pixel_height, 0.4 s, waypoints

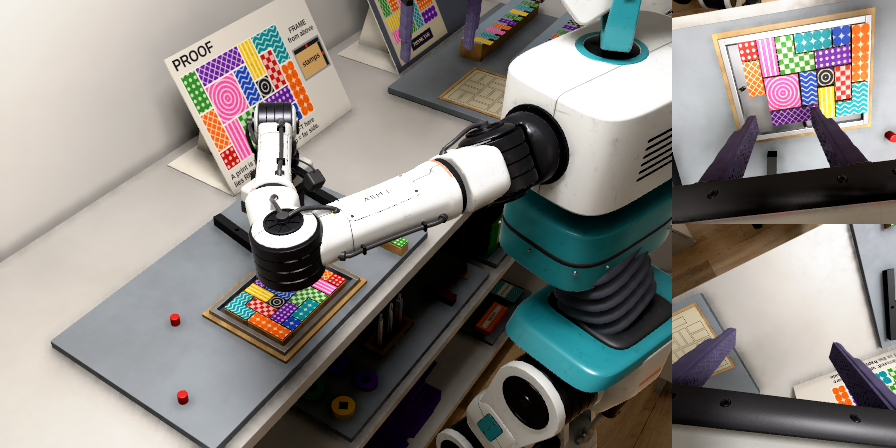R 196 729 1432, -1 100 1, -92 -1 -38, 128. L -98 906 1029, -2 100 -1, -59 -2 -81, 72. Base. Camera 992, 0 63 77, 100 0 0

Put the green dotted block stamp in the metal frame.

R436047263 L357225095500502499462 B500500500
